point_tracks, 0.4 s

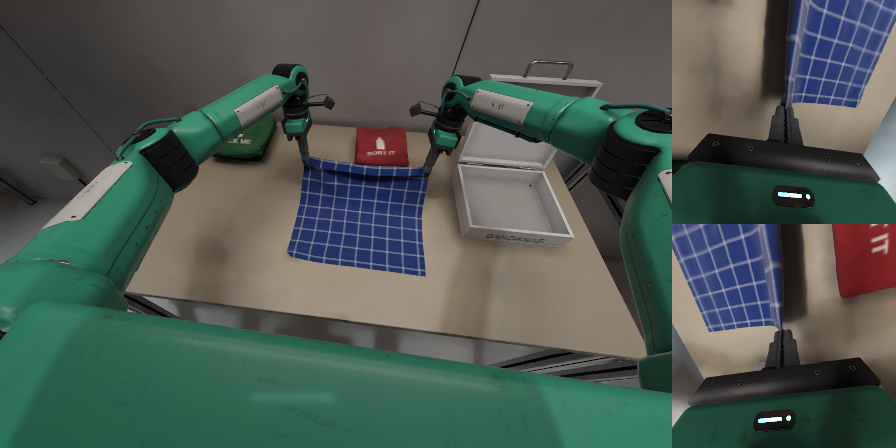R 267 -165 767, -16 71 69, 13 -67 73, 2. L -92 -205 795, 10 74 66, -13 67 -73, 2. Base. Head 8 55. Camera 1470, 0 -57 -82
0: (444.7, 127.1, 0.685)
1: (426.9, 168.5, 0.759)
2: (425.9, 164.6, 0.775)
10: (296.5, 114.9, 0.716)
11: (303.7, 156.9, 0.787)
12: (305.2, 153.5, 0.803)
base: (0.000, 0.000, 0.000)
head: (0.139, 0.960)

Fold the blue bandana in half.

0: (448.8, 138.7, 0.641)
1: (429.4, 179.7, 0.723)
2: (428.6, 175.4, 0.736)
10: (291.6, 125.4, 0.672)
11: (299.7, 167.3, 0.750)
12: (301.2, 163.4, 0.764)
